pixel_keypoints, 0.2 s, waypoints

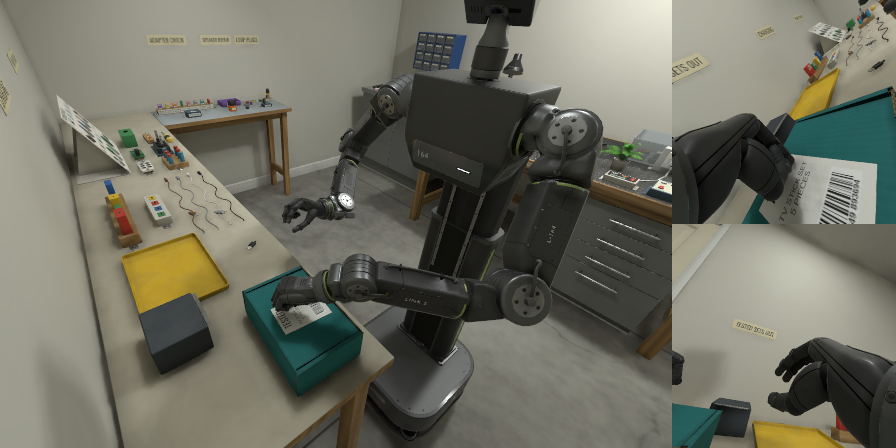R -118 1 820, -53 70 -47, -49 -71 -51, 21, tips 12 22 105, 20 56 105, 5 57 105, -8 34 56, -18 33 50. L -113 178 673, -41 72 56, 90 42 11, 0, tips 18 -37 68, 14 -40 105, 6 -37 62, -9 -34 56, -19 -33 50. Base. Camera 627, 4 -82 -57

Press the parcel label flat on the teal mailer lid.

R480455500461509502450490497t500500500i500499500m500499500r500500500l500500500 L465574499450627499442622498t500499500i500500500m500500500r500500501l500500500 B500500500
